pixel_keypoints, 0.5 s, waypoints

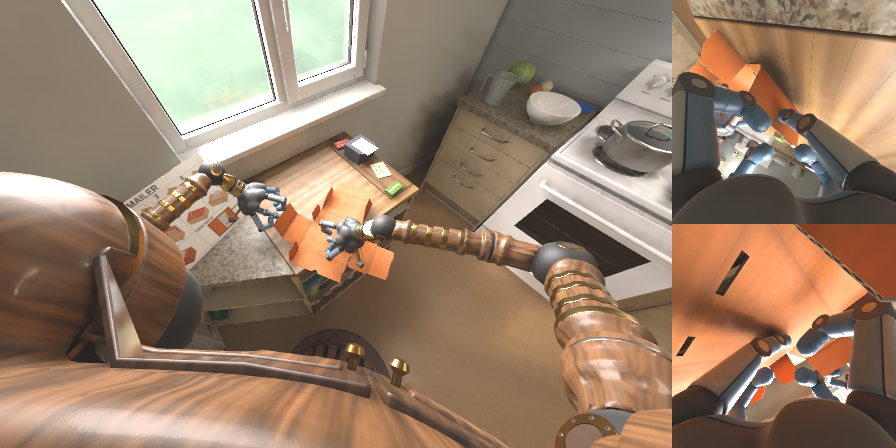R -25 63 914, -62 18 77, -68 -61 -41, 13, tips 0 2 177, 34 0 132, 0 34 132, -34 0 133. L -220 -31 900, 65 49 58, -74 27 61, 15, tips 0 0 178, 34 0 132, 0 -35 132, -35 0 132. Base. Camera 816, 0 -54 -84

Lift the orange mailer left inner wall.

R511516507498528511488517502t500479510i500500500m500500500r500500500 L427461464451487463454485470t500499500i500500500m500500500r500500500 B500500500
